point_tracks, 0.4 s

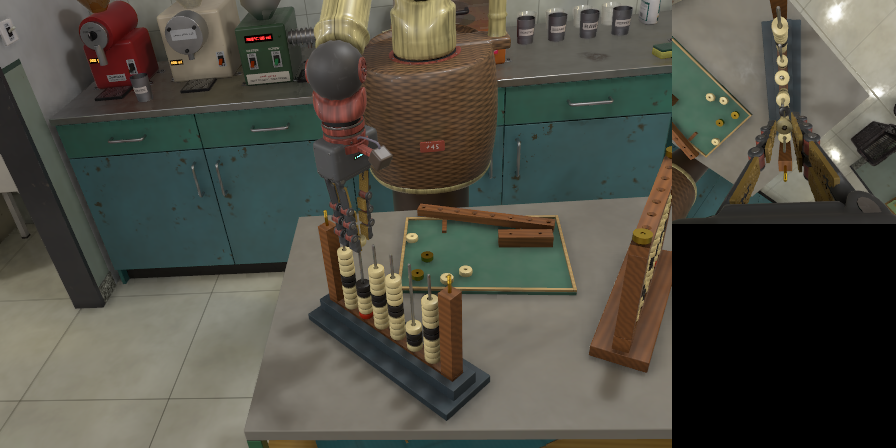R 36 14 984, 13 83 55, -75 44 -49, 24. Base. Camera 781, -12 -83 -54
0: (348.2, 167.9, 0.918)
1: (366.4, 225.4, 0.995)
2: (346.8, 237.4, 0.973)
base: (0.000, 0.000, 0.000)

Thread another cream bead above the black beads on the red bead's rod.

0: (352.3, 203.8, 0.956)
1: (368.3, 257.3, 1.031)
2: (351.9, 268.0, 1.012)
